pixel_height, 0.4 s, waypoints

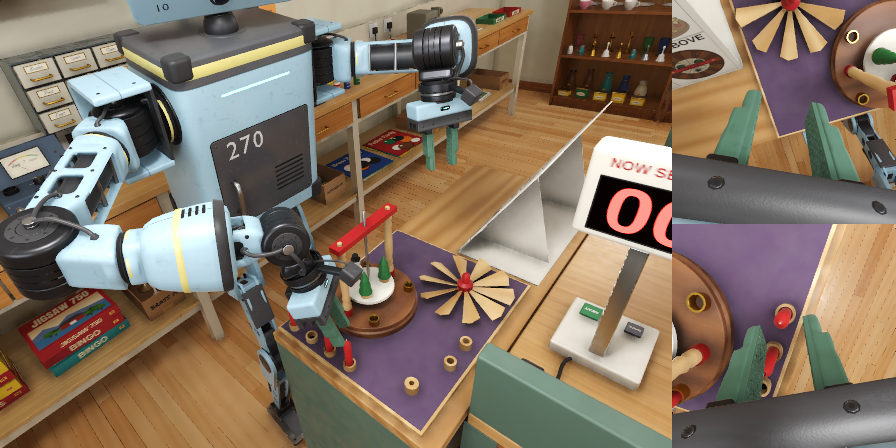R -51 549 459, 30 95 -6, -21 0 -98, 30. L 170 391 733, 6 98 -17, -96 1 -30, 36. Base. Camera 665, -6 58 81, 99 10 0

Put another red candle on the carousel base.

R344330112500500500500 L440160273500500500500 B500500500
